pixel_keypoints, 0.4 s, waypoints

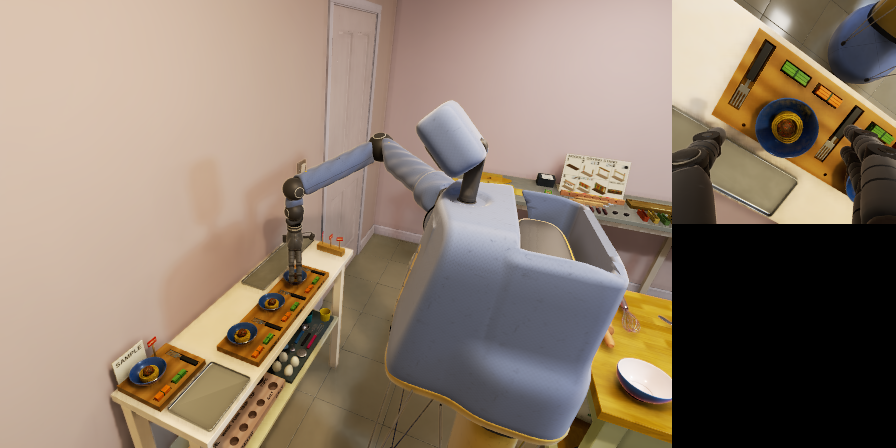R -179 182 1591, -4 89 45, 13 45 -88, 152, tips 0 -88 177, 15 89 179, -15 89 179. Base. Camera 994, 5 -89 -46

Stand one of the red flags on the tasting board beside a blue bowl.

R458524499458544499459577499t500497499i500502499m500502499 B500500500
